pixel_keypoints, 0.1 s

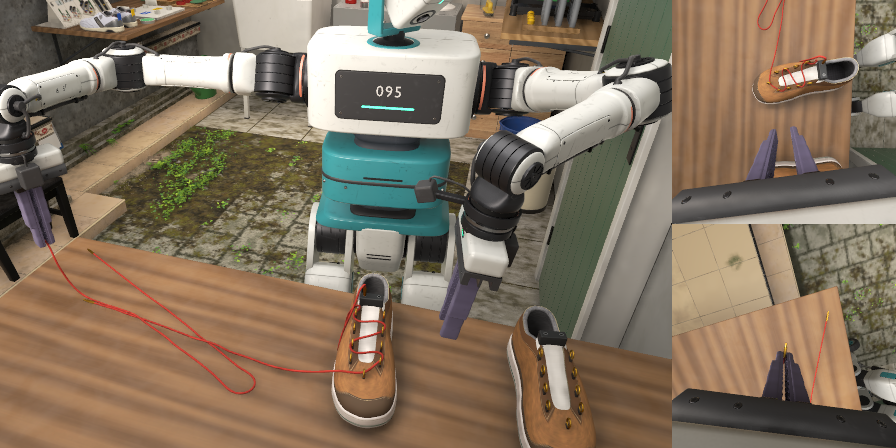R -543 26 981, -2 85 53, 66 -39 64, 5. L 164 140 760, -15 82 55, 13 -54 83, 24. Base. Camera 695, 1 -84 -54

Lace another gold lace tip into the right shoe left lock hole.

R195408462207503463224492468 L636546500611628500613660500 B500500500
